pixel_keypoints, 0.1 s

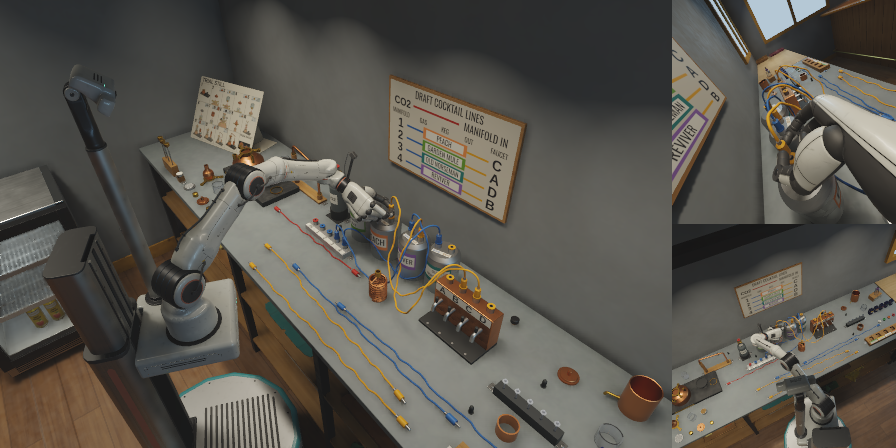R 214 -53 1701, 88 29 39, 13 64 -76, 3, tips 23 49 155, 26 83 157, 9 65 88, -14 61 79, -32 60 71. Base. Camera 2029, -6 -79 -61

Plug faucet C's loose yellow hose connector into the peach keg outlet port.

R528465504555477498556479503t502519491i503483490m500500500r500500501l501500500
